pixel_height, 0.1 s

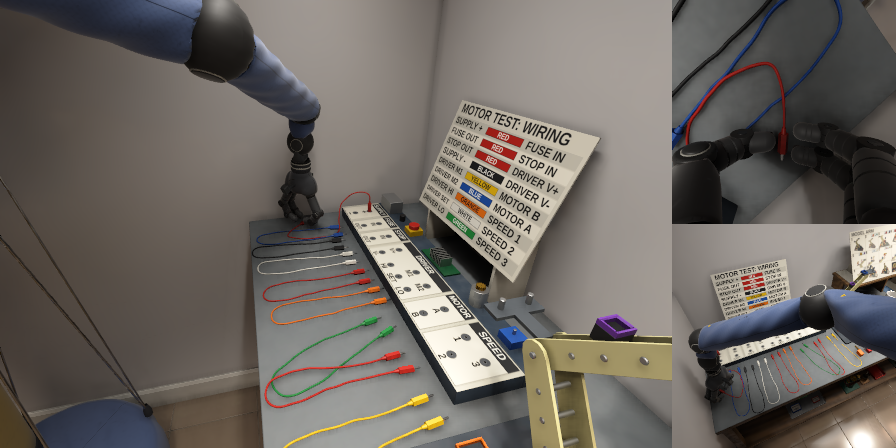R -112 522 1001, -4 100 6, -80 -6 60, 19, tips 0 -22 159, 15 20 160, -15 20 160. Base. Camera 538, 0 47 88, 100 0 0

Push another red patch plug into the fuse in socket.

R301223003500500500499t500501500i500500500m500500500 B500500500
